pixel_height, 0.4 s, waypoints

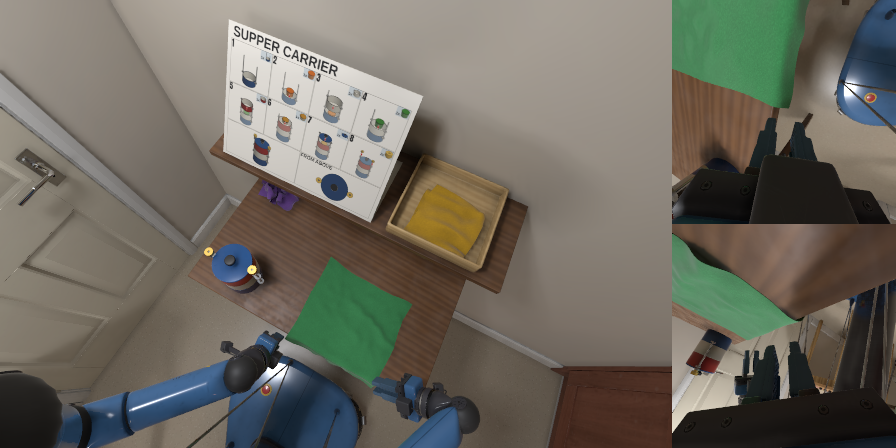R 132 985 -51, -75 62 23, 15 50 -85, 16. L -156 1002 64, 19 92 36, -43 40 -81, 21. Base. Camera 1037, 2 92 40, 100 -2 0

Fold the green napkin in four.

R381386076499511501506 L273339057488500507506 B500500500
